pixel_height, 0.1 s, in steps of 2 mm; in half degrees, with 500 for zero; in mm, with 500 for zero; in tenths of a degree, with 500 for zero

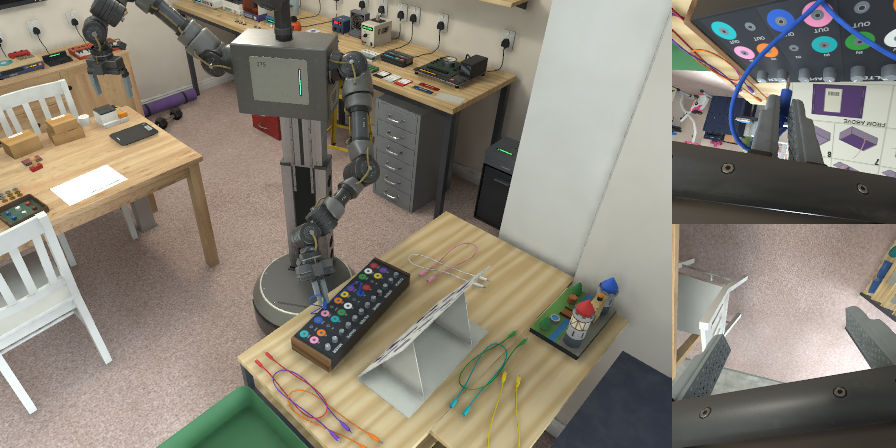R -769 728 1669, 0 100 0, 97 0 -24, 110. L -58 1174 1114, 26 71 -66, 93 1 37, 10. Base. Camera 2115, -1 62 79, 100 2 0

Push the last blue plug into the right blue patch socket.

R113091694 L316303460500499502490 B500500500
